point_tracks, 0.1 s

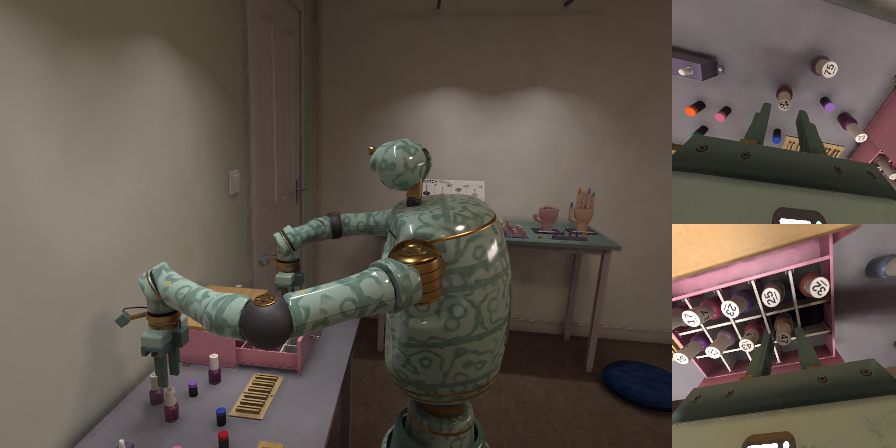R -143 252 1349, -2 97 23, 17 -23 96, 31. L -361 327 972, -1 97 23, 17 -22 96, 37. Base. Camera 661, 1 -97 -23
0: (287.2, 269.0, 1.321)
1: (285.0, 310.4, 1.324)
2: (289.6, 303.5, 1.373)
10: (163.9, 323.1, 0.945)
11: (174.6, 367.4, 0.999)
12: (160.9, 381.7, 0.945)
base: (0.000, 0.000, 0.000)

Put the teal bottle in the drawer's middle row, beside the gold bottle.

0: (287.0, 258.8, 1.334)
1: (284.6, 300.0, 1.336)
2: (289.5, 293.2, 1.388)
